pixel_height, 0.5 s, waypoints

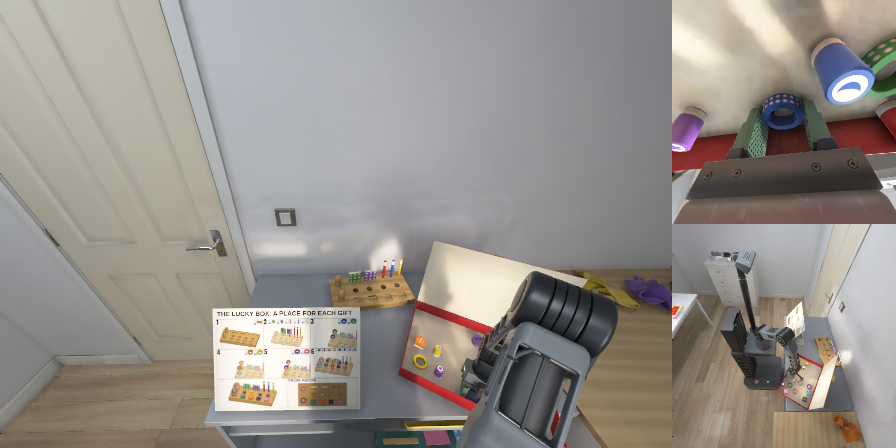R 410 786 294, -8 99 -15, 89 0 -45, 46. Base. Camera 808, 0 53 85, 100 0 0

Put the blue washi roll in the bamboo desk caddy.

R473394027500500500492 B500500500
